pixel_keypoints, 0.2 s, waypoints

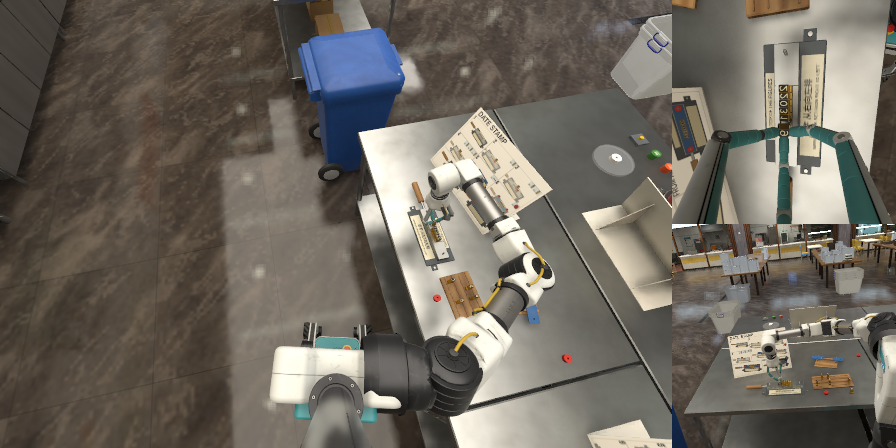R 391 -17 1186, 19 43 88, -93 -20 30, 8, tips 0 -14 199, 12 7 199, -3 2 198. Base. Camera 1997, -1 -42 -91

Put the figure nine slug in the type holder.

R599471502597493503593492500t500506498i491493496m506497498 B500500500
